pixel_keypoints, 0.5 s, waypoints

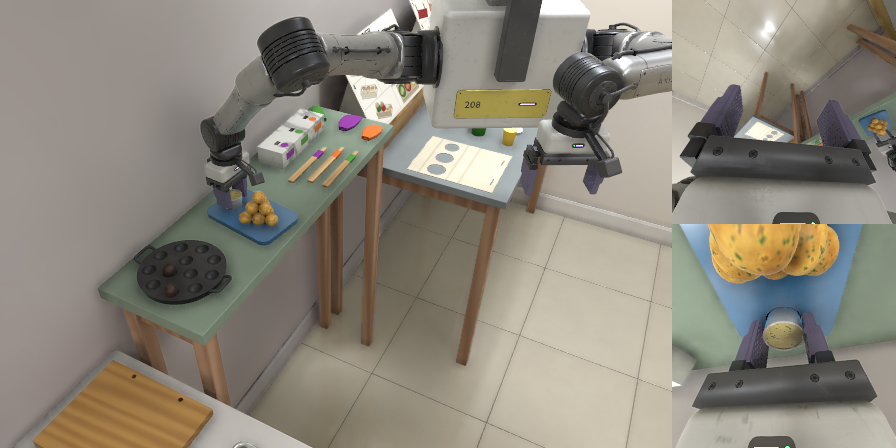R -242 -66 1381, 0 77 63, -53 54 -66, 44. L 364 -68 970, 0 77 63, -100 1 -1, 94. Base. Camera 1793, 0 -77 -63

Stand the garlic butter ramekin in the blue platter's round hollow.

R390392500406445503385469498 L739339500 B500500500
